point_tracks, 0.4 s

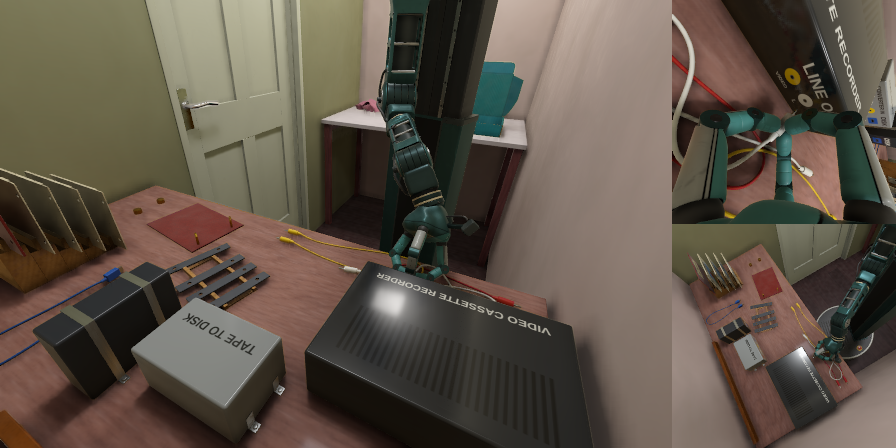R 145 110 593, -36 92 -19, -92 -38 -10, 9, tips 0 -14 136, 9 5 134, -13 7 136. Base. Camera 438, 1 -85 -52
0: (427.2, 222.9, 0.616)
1: (415.5, 281.5, 0.595)
2: (402.3, 276.2, 0.592)
3: (0.000, -0.014, 0.136)
4: (0.009, 0.005, 0.134)
5: (-0.013, 0.007, 0.136)
base: (0.000, 0.000, 0.000)

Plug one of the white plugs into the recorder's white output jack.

0: (427.0, 223.7, 0.616)
1: (413.5, 281.6, 0.594)
2: (404.4, 277.9, 0.591)
3: (0.000, -0.008, 0.131)
4: (0.011, 0.007, 0.137)
5: (-0.006, -0.001, 0.128)
